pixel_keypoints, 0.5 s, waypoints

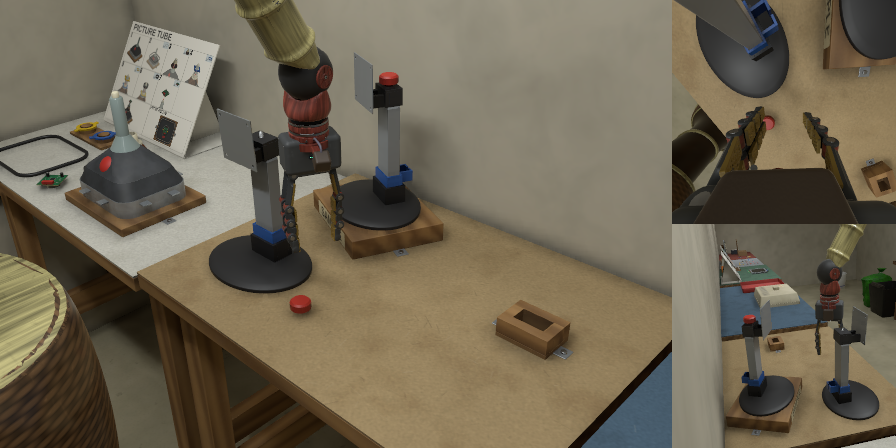R -37 14 1218, 3 87 49, 95 -18 25, 62. Camera 717, -3 -88 -48

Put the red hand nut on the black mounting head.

R457480476441589467481563485
